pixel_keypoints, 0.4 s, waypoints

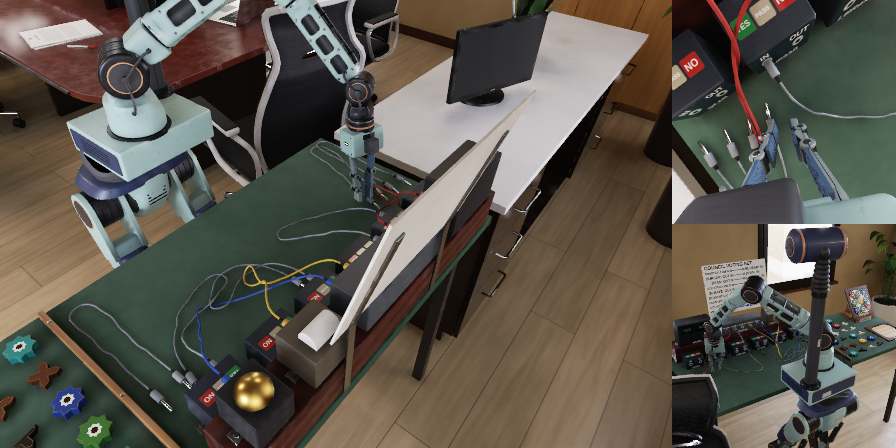R 74 -87 1278, 6 83 55, -83 35 -44, 23. Base. Camera 833, 3 -74 -67

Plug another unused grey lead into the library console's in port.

R532385507539442507527450507 B500500500
